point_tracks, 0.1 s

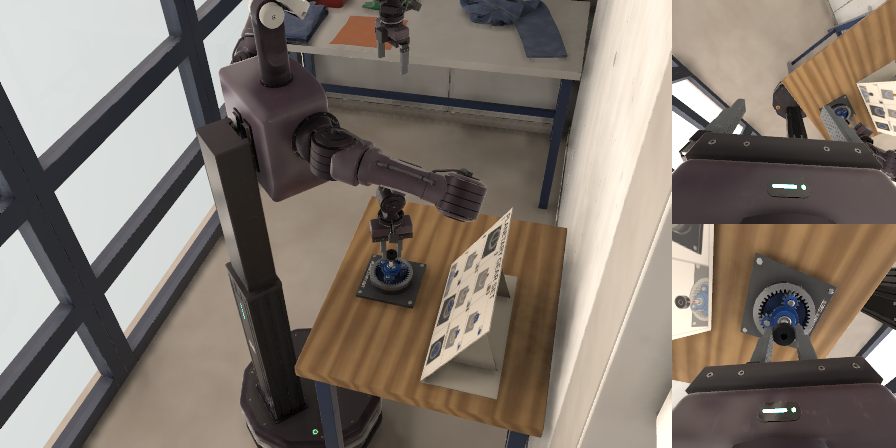R 157 82 1810, 7 73 68, -99 12 -3, 30. L 166 -477 1882, 7 73 68, 49 57 -66, 110. Base. Camera 1428, -7 -73 -68
0: (390.0, 221.3, 1.727)
1: (399.3, 251.1, 1.810)
2: (381.7, 253.3, 1.809)
10: (391.0, 22.1, 1.800)
11: (403.9, 69.7, 1.839)
12: (379.6, 51.9, 1.925)
base: (0.000, 0.000, 0.000)

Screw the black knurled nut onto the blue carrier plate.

0: (390.2, 221.7, 1.731)
1: (397.8, 251.9, 1.813)
2: (383.8, 253.7, 1.812)
10: (391.1, 22.0, 1.802)
11: (404.1, 69.5, 1.841)
12: (379.8, 51.8, 1.927)
